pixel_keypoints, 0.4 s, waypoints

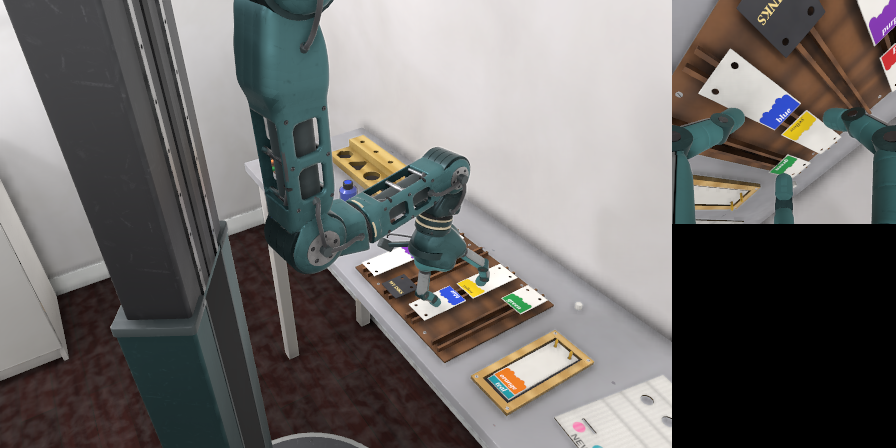R 215 103 1018, 39 59 71, 65 -72 24, 84, tips 0 -50 153, 43 25 152, -44 25 153. Base. Camera 752, -5 -81 -58

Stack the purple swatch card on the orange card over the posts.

R574508536587595523589523554t500500500i500500500m500500500 B500500500
